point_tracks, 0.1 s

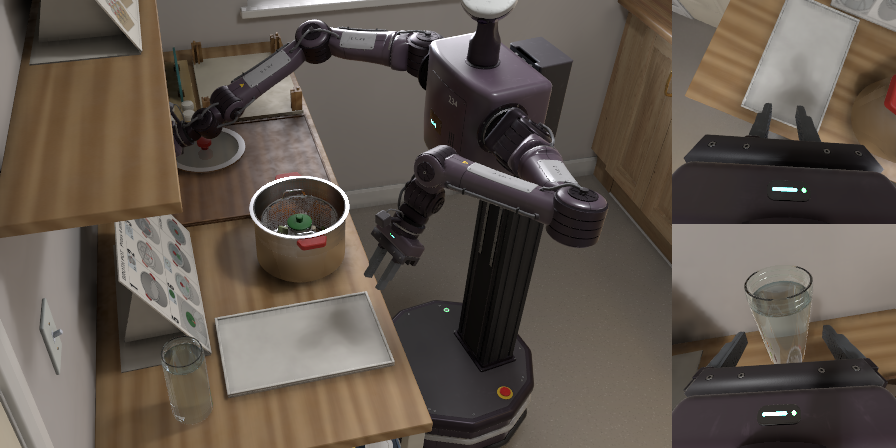R -528 -184 1989, -91 38 17, -13 -64 76, 110. L 85 115 1575, -46 83 33, -52 -55 65, 34. Base. Camera 1263, 1 -77 -64
0: (176.9, 136.1, 1.968)
1: (136.1, 168.3, 1.939)
2: (139.6, 140.8, 2.038)
10: (402.4, 230.6, 1.535)
11: (367.9, 269.6, 1.593)
12: (382.1, 284.9, 1.557)
base: (0.000, 0.000, 0.000)

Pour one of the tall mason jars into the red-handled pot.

0: (166.8, 142.2, 1.975)
1: (125.8, 174.3, 1.946)
2: (129.9, 146.6, 2.044)
10: (402.7, 230.5, 1.535)
11: (368.1, 269.5, 1.593)
12: (382.3, 284.8, 1.557)
